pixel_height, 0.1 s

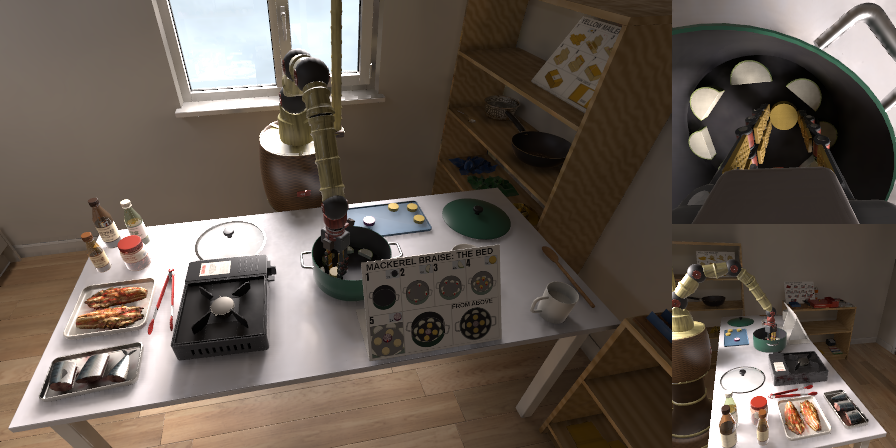R -8 988 956, 0 100 0, -79 0 62, 43. Base. Camera 1022, 0 63 77, 100 1 0

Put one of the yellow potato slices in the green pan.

R335267034500500500507 B500500500
